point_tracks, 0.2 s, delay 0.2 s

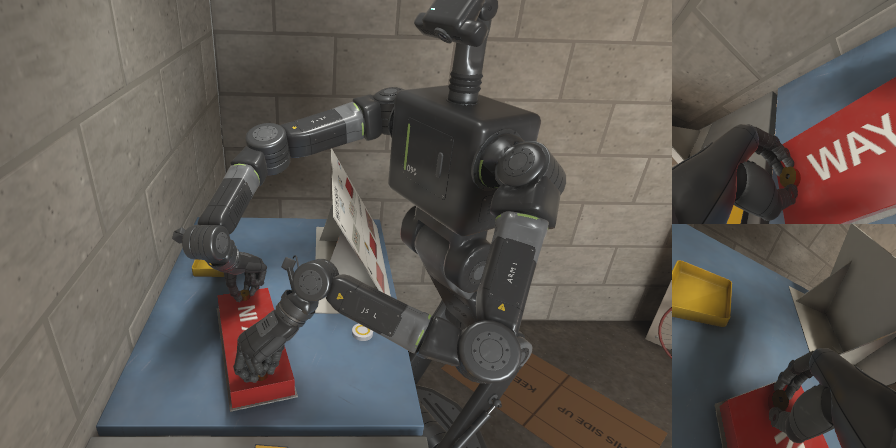R -214 161 1117, -2 87 49, 53 -40 75, 18, tips 16 30 124, 24 64 125, 5 62 124, -10 43 56, -22 42 51. L -142 277 908, -3 87 49, 92 -16 35, 17, tips 14 -30 124, 24 -63 125, 6 -62 125, -10 -43 56, -22 -42 50. Base. Camera 750, 3 -87 -49
0: (239.2, 248.2, 1.058)
1: (237.5, 296.0, 1.103)
2: (248.4, 287.8, 1.131)
3: (0.016, 0.030, 0.124)
4: (0.024, 0.064, 0.125)
5: (0.005, 0.062, 0.124)
6: (-0.010, 0.043, 0.056)
7: (-0.022, 0.042, 0.051)
10: (256.9, 320.4, 0.850)
11: (269.4, 366.7, 0.915)
12: (250.2, 372.1, 0.902)
13: (0.014, -0.030, 0.124)
14: (0.024, -0.063, 0.125)
15: (0.006, -0.062, 0.125)
16: (-0.010, -0.043, 0.056)
17: (-0.022, -0.042, 0.050)
base: (0.000, 0.000, 0.000)

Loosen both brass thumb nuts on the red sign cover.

0: (239.7, 248.3, 1.058)
1: (239.4, 294.7, 1.107)
2: (246.6, 289.4, 1.125)
3: (0.016, 0.029, 0.124)
4: (0.024, 0.065, 0.125)
5: (0.005, 0.063, 0.124)
6: (-0.010, 0.042, 0.056)
7: (-0.021, 0.041, 0.051)
10: (256.5, 320.3, 0.850)
11: (265.9, 367.7, 0.913)
12: (253.2, 371.1, 0.904)
13: (0.013, -0.030, 0.124)
14: (0.024, -0.064, 0.125)
15: (0.006, -0.063, 0.124)
17: (-0.021, -0.041, 0.051)
